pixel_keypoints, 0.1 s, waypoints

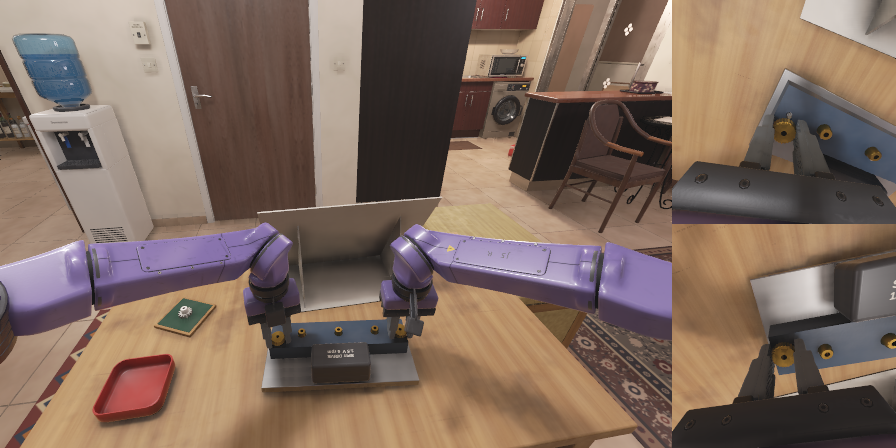R 131 215 624, -2 81 59, -100 2 -5, 26. L -117 225 610, 1 86 50, 95 -17 27, 26. Base. Camera 568, 0 -86 -50

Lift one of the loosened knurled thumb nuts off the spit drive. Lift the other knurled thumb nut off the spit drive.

R572595494568654494559655496 L434596495445662490436666502 B500500500
